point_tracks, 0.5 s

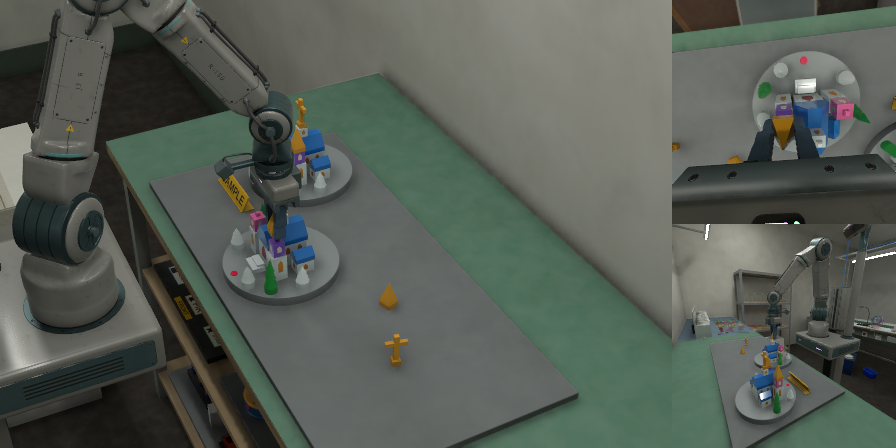R -105 5 1778, 0 79 61, -43 -55 71, 24. Base. Camera 2052, 0 -79 -61
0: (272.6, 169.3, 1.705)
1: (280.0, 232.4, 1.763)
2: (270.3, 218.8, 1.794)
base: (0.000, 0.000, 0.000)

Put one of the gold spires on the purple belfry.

0: (272.6, 174.4, 1.713)
1: (277.9, 233.7, 1.778)
2: (273.4, 227.6, 1.792)
